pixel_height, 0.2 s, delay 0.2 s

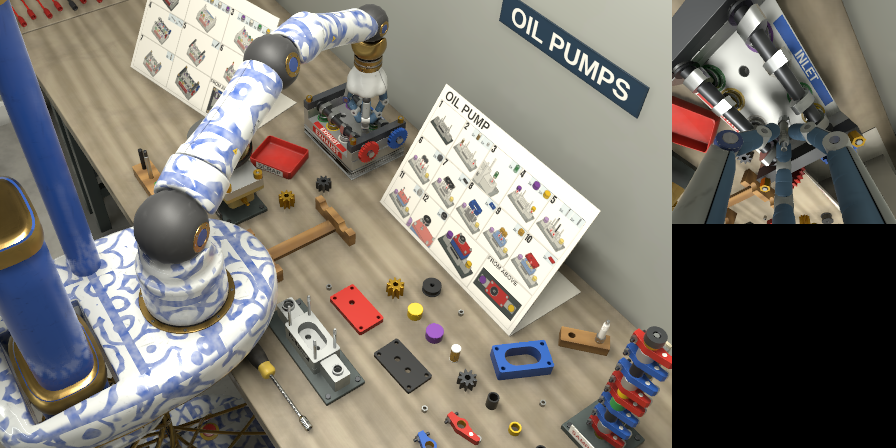R 72 1131 1328, 0 100 0, 85 0 -53, 12, tips 0 -14 146, 12 8 147, -12 7 147. Base. Camera 1236, 0 74 67, 100 -1 0

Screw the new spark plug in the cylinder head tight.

R364119104500425500506t500497500i503501500m497502499 B500500500
